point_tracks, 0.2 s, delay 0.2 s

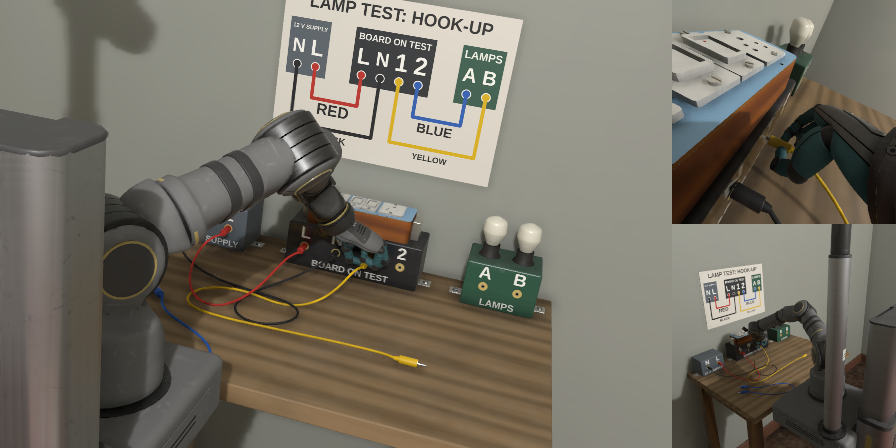R 52 78 1406, -3 70 71, 95 25 -20, 1, tips 13 29 90, 15 48 91, 5 38 53. Base. Camera 596, 13 -93 -35
0: (368.3, 219.2, 1.321)
1: (358.4, 265.0, 1.408)
2: (369.7, 268.1, 1.404)
3: (0.013, 0.029, 0.090)
4: (0.015, 0.048, 0.091)
5: (0.005, 0.038, 0.053)
base: (0.000, 0.000, 0.000)

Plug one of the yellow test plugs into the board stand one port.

0: (368.5, 217.8, 1.329)
1: (358.8, 263.4, 1.417)
2: (369.4, 266.3, 1.413)
3: (0.017, 0.044, 0.082)
4: (0.019, 0.031, 0.080)
5: (0.005, 0.038, 0.052)
